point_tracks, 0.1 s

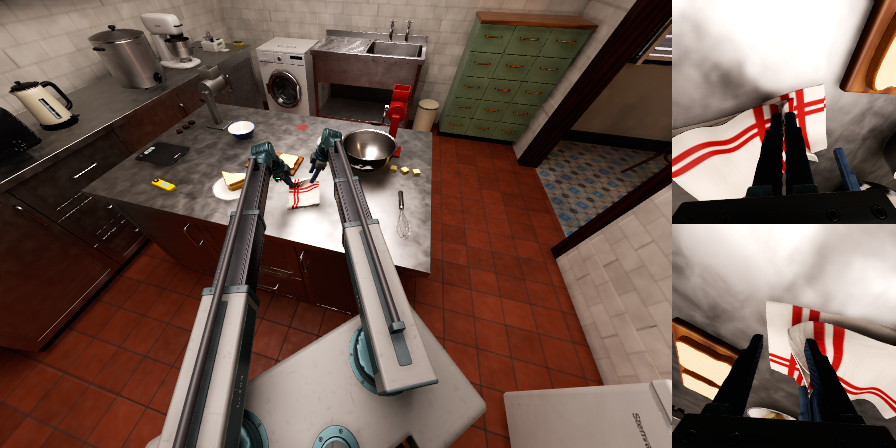R -112 -222 1036, -40 41 82, 10 91 -41, 46. L -200 -178 1005, 22 30 93, -5 -95 32, 3. Camera 708, 0 -62 -78
0: (319.6, 158.1, 0.938)
1: (310.3, 169.2, 1.050)
2: (311.1, 180.9, 1.023)
10: (278.2, 169.4, 0.894)
11: (290.5, 181.2, 1.009)
12: (290.4, 185.7, 1.002)

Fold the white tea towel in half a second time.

0: (319.9, 160.1, 0.917)
1: (309.9, 167.1, 1.028)
2: (311.0, 179.2, 1.015)
10: (278.1, 169.4, 0.894)
11: (290.4, 181.4, 1.008)
12: (290.4, 185.4, 1.002)
